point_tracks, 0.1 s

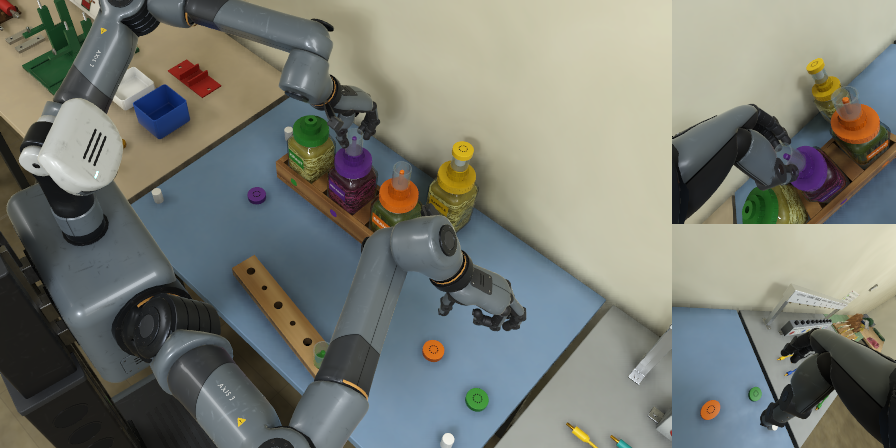R 226 144 1084, -2 60 80, 99 13 -7, 85, tips 17 -4 124, 28 97 125, 6 98 124, -13 40 66. L 38 -174 1334, 0 59 81, -81 47 -35, 31, tips 17 -23 123, 26 -69 124, 6 -71 125, -13 -40 60. Base. Camera 1207, 1 -59 -81
0: (490.8, 271.9, 0.989)
1: (442.7, 307.8, 1.088)
2: (508.4, 317.2, 1.081)
3: (0.017, -0.004, 0.124)
4: (0.028, 0.097, 0.125)
5: (0.006, 0.098, 0.124)
6: (-0.013, 0.040, 0.066)
10: (355.9, 89.7, 1.237)
11: (343.8, 140.8, 1.325)
12: (364.3, 129.8, 1.343)
13: (0.017, -0.023, 0.123)
14: (0.026, -0.069, 0.124)
15: (0.006, -0.071, 0.125)
16: (-0.013, -0.040, 0.060)
base: (0.000, 0.000, 0.000)

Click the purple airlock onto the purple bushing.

0: (490.4, 272.0, 0.988)
1: (442.5, 307.9, 1.088)
2: (508.1, 317.3, 1.080)
10: (355.5, 89.2, 1.236)
11: (342.7, 140.7, 1.323)
12: (364.7, 129.0, 1.342)
13: (0.017, -0.022, 0.123)
14: (0.026, -0.071, 0.124)
15: (0.006, -0.073, 0.125)
16: (-0.013, -0.040, 0.061)
